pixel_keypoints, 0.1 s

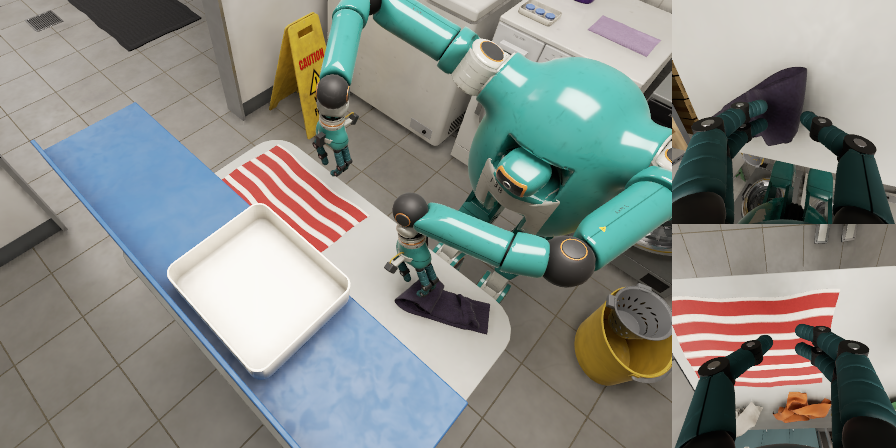R -13 -155 1104, -3 55 83, 71 59 -37, 24, tips 0 -21 145, 12 20 147, -12 20 147. L 192 142 1020, 17 73 66, -60 -46 66, 36, tips 0 27 145, 12 -26 147, -12 -26 147. Base. Camera 1809, 2 -55 -83

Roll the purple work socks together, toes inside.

R495360500487402501501418499t500500500i500500500m500500500 L571536518569582510583597514t500500500i500500500m500501500 B500500500
